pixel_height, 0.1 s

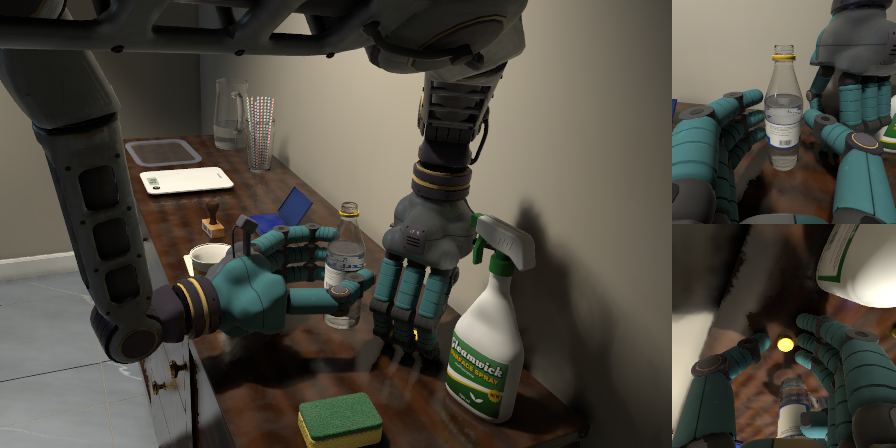R 168 520 825, 0 100 0, -54 0 -84, 47, tips 0 -39 232, 37 33 234, 0 36 235, -37 33 234. L 35 444 875, 81 0 58, 58 0 -81, 67, tips 0 49 232, 37 -46 235, 0 -46 234, -37 -46 234. Camera 548, 2 39 92, 100 -6 0

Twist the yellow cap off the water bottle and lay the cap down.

R421318045500500500496t500506499i500497499m500498500r500497500 L340267104500500500491t500496500i500504500m500503501r500505501
